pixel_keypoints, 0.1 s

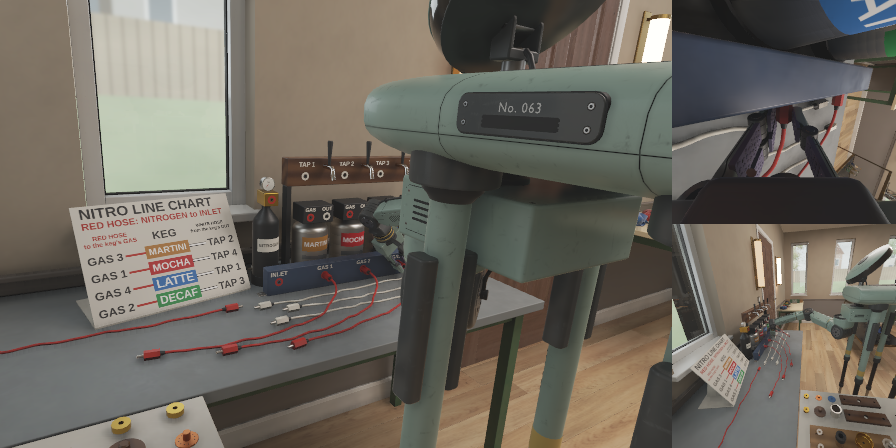R 215 131 1448, 43 65 63, 70 -68 23, 19. Base. Camera 1271, 5 -97 -25

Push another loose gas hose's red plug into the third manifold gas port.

R551523499561560500566554497
